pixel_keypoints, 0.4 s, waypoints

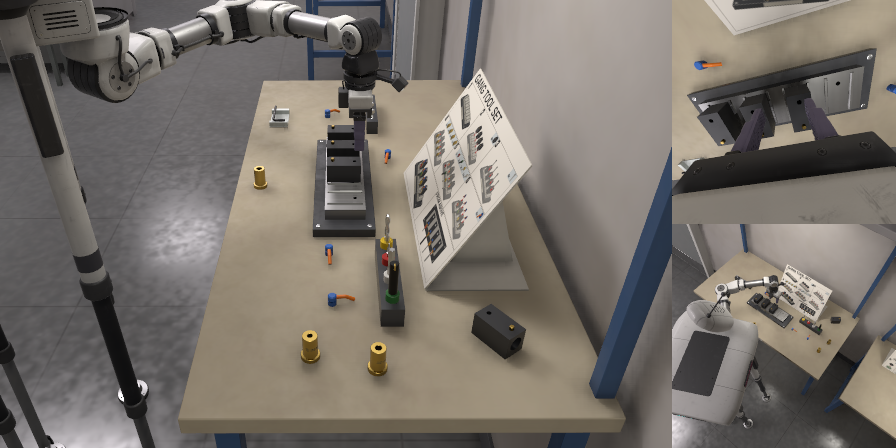R 50 -188 1338, 0 82 57, 0 57 -82, 56. Base. Camera 1610, 0 -82 -57

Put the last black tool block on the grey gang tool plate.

R523293500 B507429499
